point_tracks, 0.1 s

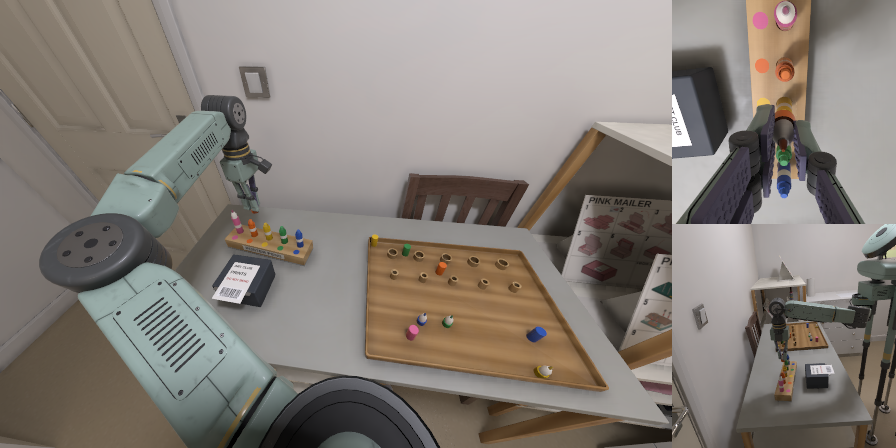R -245 -63 660, 1 75 67, 28 -64 71, 14. Base. Camera 582, 0 -74 -67
0: (240.2, 164.0, 0.580)
1: (248.8, 204.9, 0.648)
2: (255.1, 198.3, 0.672)
base: (0.000, 0.000, 0.000)

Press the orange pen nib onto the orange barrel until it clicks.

0: (231.1, 164.3, 0.590)
1: (240.8, 203.8, 0.660)
2: (246.2, 198.4, 0.680)
